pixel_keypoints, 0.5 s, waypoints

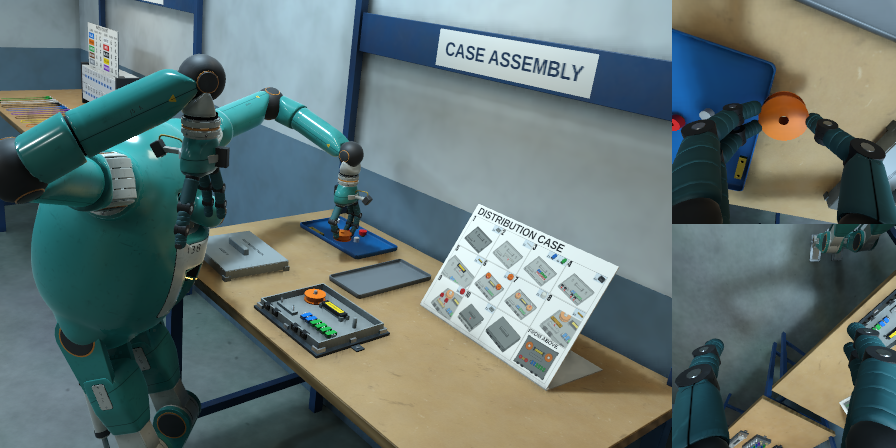R -223 -1 1100, -9 93 34, 19 -32 93, 126, tips 0 -75 146, 12 74 147, -12 74 147. L 20 21 1981, -9 93 36, -61 23 -76, 45, tips 0 31 145, 12 -31 147, -12 -31 147. Base. Camera 780, 9 -93 -34

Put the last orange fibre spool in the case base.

R364391500i500500500m500500500 L516481406506547410517540406t500491498i500507499m500508499 B500500500
